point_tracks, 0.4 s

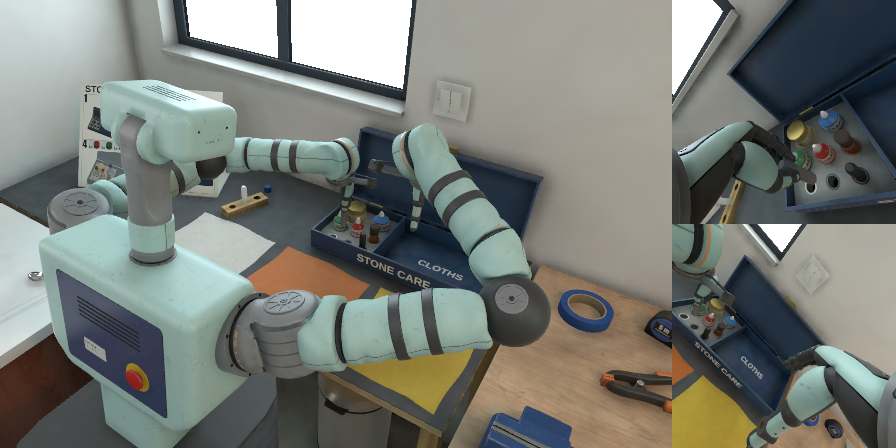R 169 -19 1016, -3 82 58, 54 -47 70, 81, tips 13 -10 103, 18 89 104, 3 90 105. L 23 -45 1297, -3 82 57, -12 56 -82, 8, tips 12 -29 104, 19 -49 105, 3 -51 105. Base. Camera 849, 3 -82 -57
0: (433.1, 156.5, 0.946)
1: (412.8, 225.4, 0.980)
2: (435.2, 201.0, 1.051)
3: (0.013, -0.010, 0.103)
4: (0.018, 0.089, 0.104)
5: (0.003, 0.090, 0.105)
10: (346.6, 160.4, 1.228)
11: (343.8, 207.7, 1.285)
12: (345.1, 201.4, 1.308)
13: (0.012, -0.029, 0.104)
14: (0.019, -0.049, 0.105)
15: (0.003, -0.051, 0.105)
base: (0.000, 0.000, 0.000)

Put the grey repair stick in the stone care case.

0: (432.8, 156.3, 0.947)
1: (412.5, 225.2, 0.981)
2: (434.9, 200.8, 1.051)
10: (350.1, 175.3, 1.244)
11: (347.3, 220.4, 1.304)
12: (348.2, 215.9, 1.321)
13: (0.014, -0.042, 0.100)
14: (0.018, -0.041, 0.102)
15: (0.004, -0.047, 0.103)
